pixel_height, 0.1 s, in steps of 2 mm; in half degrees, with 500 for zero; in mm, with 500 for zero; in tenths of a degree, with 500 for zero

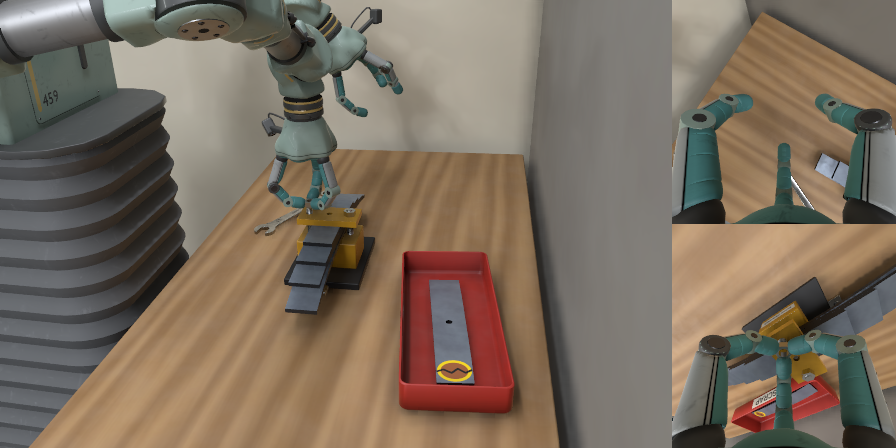R -61 426 948, 0 100 0, 97 0 24, 13, tips 0 -15 132, 13 6 132, -12 7 131. L 71 327 1256, 61 78 12, 61 -37 -70, 80, tips 0 48 147, 41 -24 147, -41 -24 147. Base. Camera 1368, -2 44 90, 100 4 0

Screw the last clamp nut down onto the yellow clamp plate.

R309205471500500500487t500503498i494497497m505496497 L378092520500500500501t500500500i500500500m500500500 B500500500
